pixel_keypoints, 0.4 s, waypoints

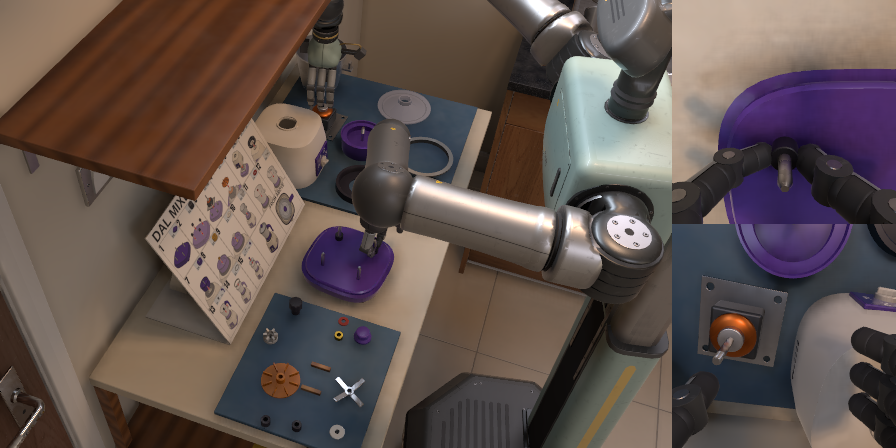R -30 -328 1815, -4 67 74, -13 73 -67, 81, tips 0 -50 145, 23 49 146, 0 49 146, -23 49 146. L 84 48 1633, -5 67 74, -51 63 -59, 12, tips 0 16 145, 23 -78 145, 0 -14 146, -23 -82 144. Base. Camera 1291, 5 -67 -74

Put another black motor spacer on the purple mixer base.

R488234500490277501484317499t500500500i500500499m500500499r500500499 L542476500535538502540526499t500501500i500500500m500499500r500500500 B500500500
